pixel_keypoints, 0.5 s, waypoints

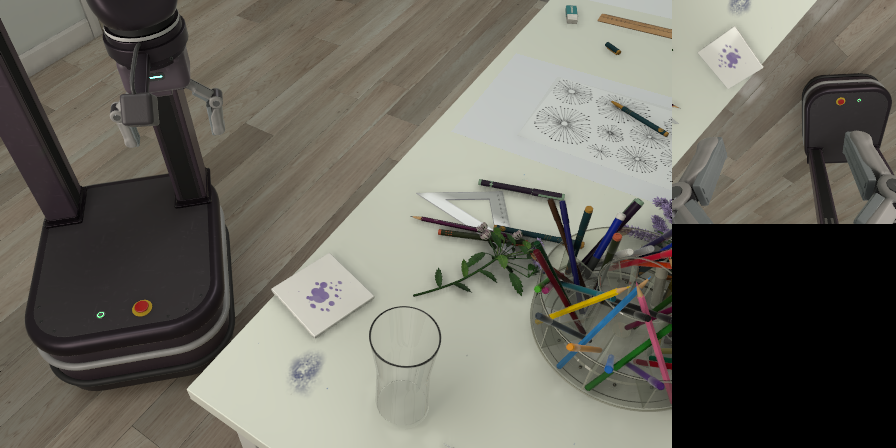R -156 -85 632, 5 68 73, -99 16 -7, 70. Camera 771, -5 -68 -73

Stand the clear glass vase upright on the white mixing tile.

R336216480397378475340396477
